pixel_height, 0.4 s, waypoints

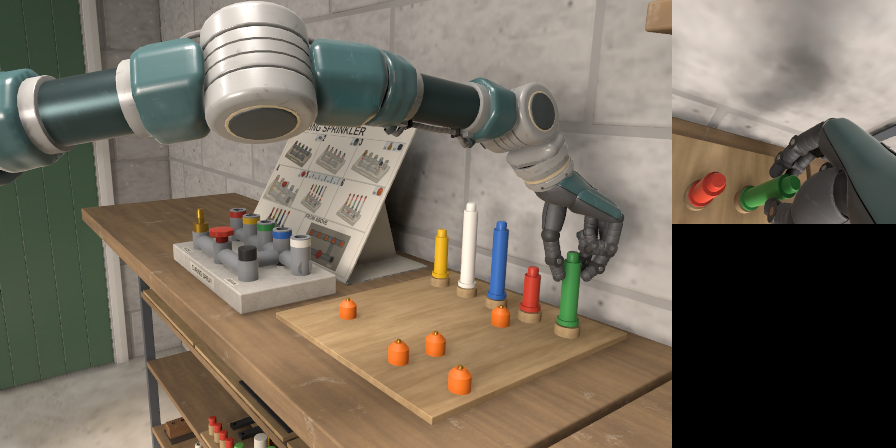R 309 222 692, 0 100 0, 98 0 21, 18, tips 15 29 125, 24 61 125, 6 63 125, -10 40 66, -21 39 59. Base. Camera 322, 0 23 97, 100 0 0

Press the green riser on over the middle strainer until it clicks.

R571264105501499500484t501505498i500498500m500498499r500500498l500500497 B500500500
